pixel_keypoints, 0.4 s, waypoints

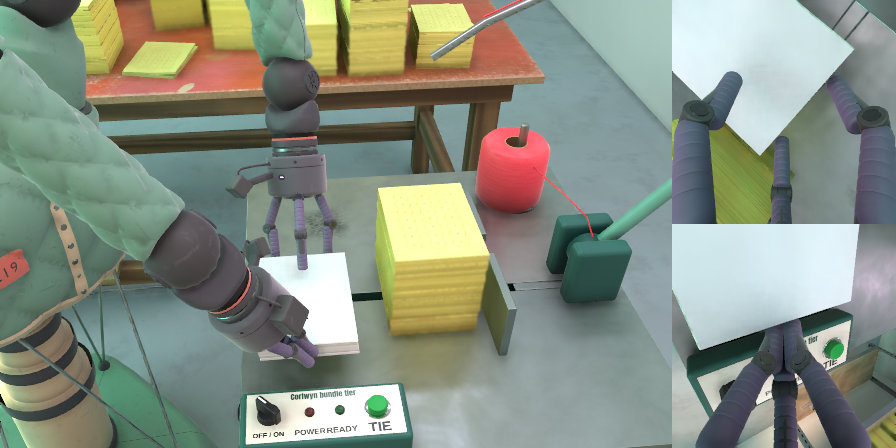R -37 160 827, 47 56 68, 70 -71 9, 2. L -48 48 958, 6 99 14, -90 -1 44, 74. Camera 705, -1 -78 -62

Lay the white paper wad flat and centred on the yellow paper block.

R424517438473606448483590448 L470334437445470435505469434
